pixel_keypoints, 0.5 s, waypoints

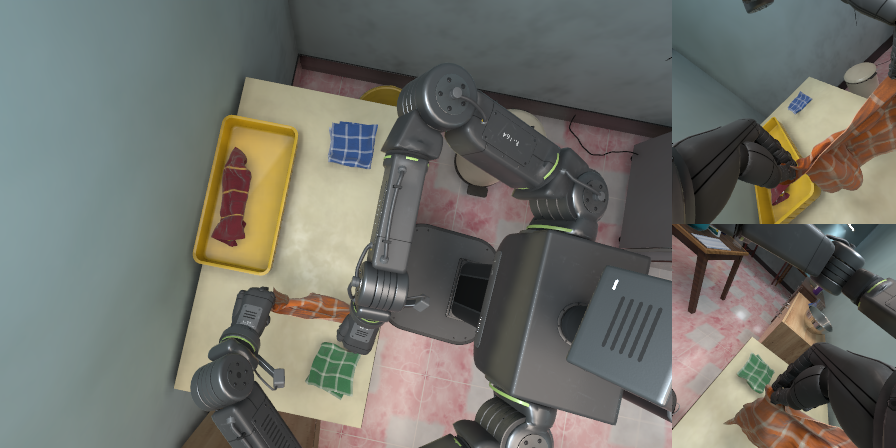R 51 204 724, 0 8 100, -30 95 -8, 0, tips 12 32 106, 18 43 106, 3 41 106, -10 38 102, -23 39 92. L -132 154 728, 0 7 100, -23 97 -7, 0, tips 11 -33 105, 18 -40 105, 3 -40 106, -10 -38 102, -23 -40 92. Base. Camera 995, 0 -8 -100

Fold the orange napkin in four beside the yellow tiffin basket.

R534678506530646505526665505t504534483i498481491m501491495r500500500l500501500 L417629507429624505433605506t506469484i498516492m501510495r500500500l500500500 B500500500
